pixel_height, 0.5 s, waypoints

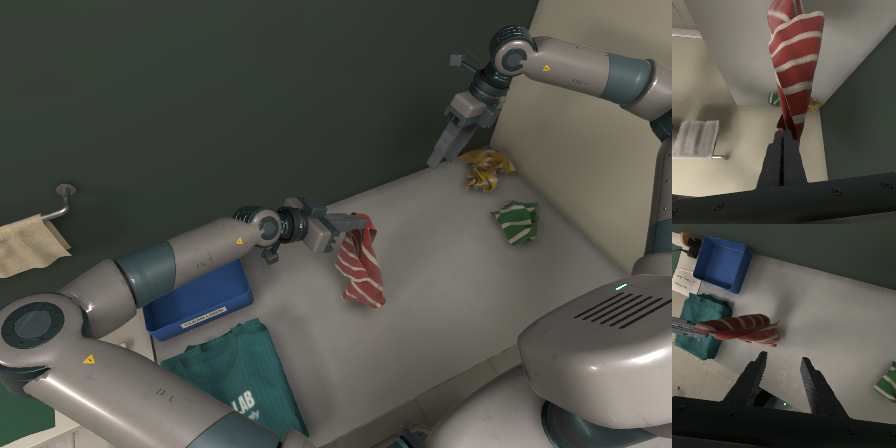R 216 639 667, -33 94 -6, 74 30 60, 54. L 25 700 541, 71 54 44, -58 12 80, 2. Base. Camera 1119, -3 79 61, 100 4 0

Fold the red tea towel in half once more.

R459163456504463522500 L351214452497504524498 B500500500
